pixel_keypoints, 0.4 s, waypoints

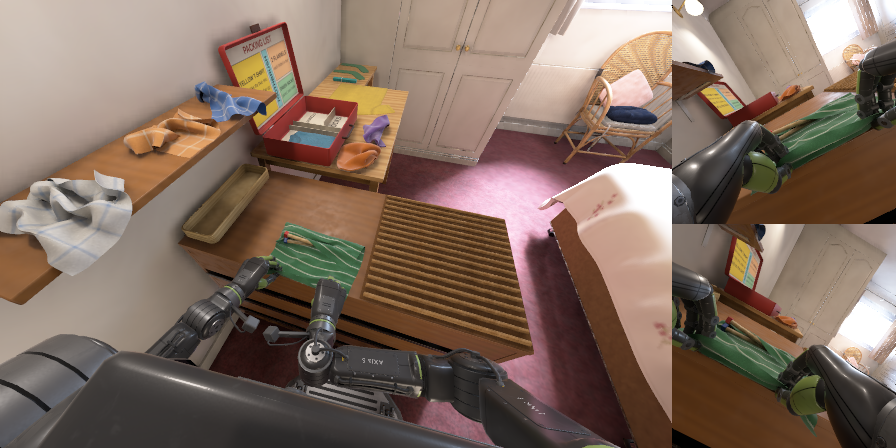R -36 184 641, -4 10 99, 25 -96 11, 0, tips 14 42 123, 22 53 126, 4 52 125, -12 47 121, -27 49 109. L -177 146 670, 35 20 92, -26 96 -11, 0, tips 15 -43 122, 21 -56 125, 4 -56 125, -12 -55 121, -27 -54 109. Base. Head 12 50. Camera 1313, 0 -64 -77

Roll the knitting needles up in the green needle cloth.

R486608503486599503488589503t501496501i499502500m500503500r499509501l499506500 L412572501439575501441565501t500504501i500499500m500499500r500497500l500495500 B500500500 E499500
